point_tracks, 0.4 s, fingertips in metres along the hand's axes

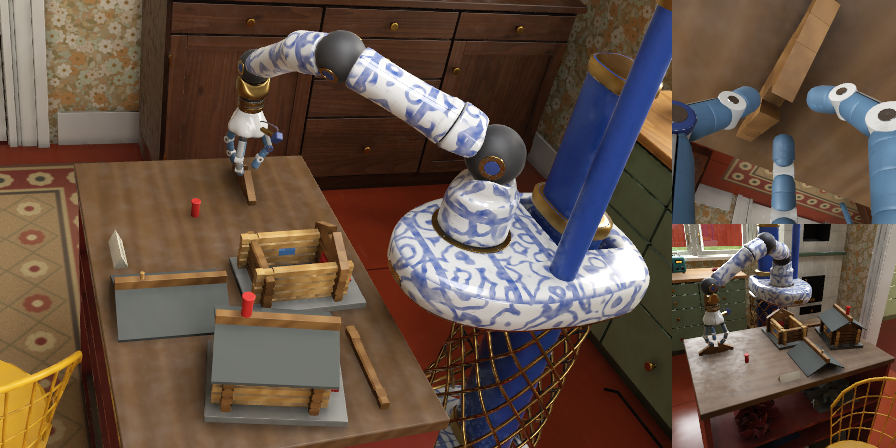R -218 -142 1910, -17 80 57, -93 7 -37, 39, tips 0 -28 146, 24 14 147, -24 13 147. Base. Camera 1077, 17 -80 -57
0: (247.8, 118.0, 1.842)
1: (254.5, 162.2, 1.921)
2: (230.3, 163.2, 1.899)
3 thumb: (0.000, -0.028, 0.146)
4 index: (0.024, 0.014, 0.147)
5 middle: (-0.024, 0.013, 0.147)
base: (0.000, 0.000, 0.000)

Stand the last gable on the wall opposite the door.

0: (246.1, 130.8, 1.861)
1: (250.9, 174.1, 1.938)
2: (230.7, 175.1, 1.920)
3 thumb: (0.000, -0.020, 0.146)
4 index: (0.019, 0.011, 0.147)
5 middle: (-0.020, 0.011, 0.147)
